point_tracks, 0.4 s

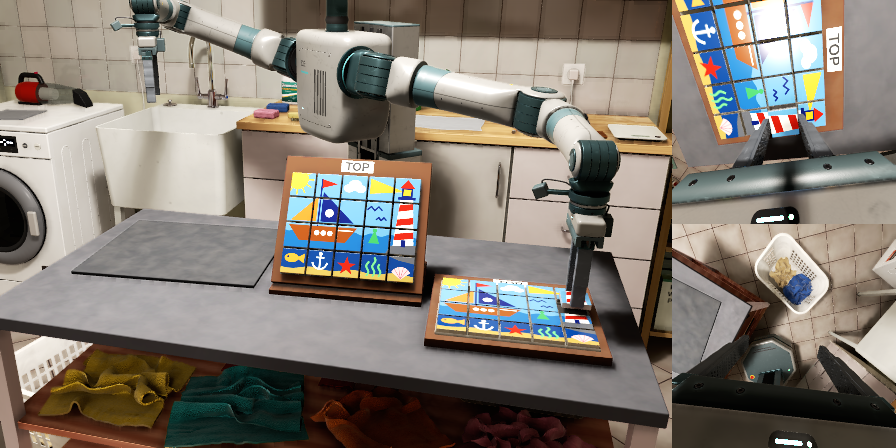R -533 -379 1919, 0 94 35, -17 -34 92, 128. L 452 131 1242, 0 94 35, 20 -34 92, 51. Base. Camera 610, 0 -94 -35
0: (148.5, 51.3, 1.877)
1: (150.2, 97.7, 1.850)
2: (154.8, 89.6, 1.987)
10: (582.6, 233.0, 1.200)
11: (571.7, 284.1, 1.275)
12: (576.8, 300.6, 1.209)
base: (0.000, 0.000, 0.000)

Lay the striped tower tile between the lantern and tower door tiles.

0: (148.5, 51.2, 1.877)
1: (150.2, 97.7, 1.851)
2: (154.8, 89.6, 1.988)
10: (581.7, 235.9, 1.203)
11: (571.2, 287.4, 1.275)
12: (575.5, 302.5, 1.215)
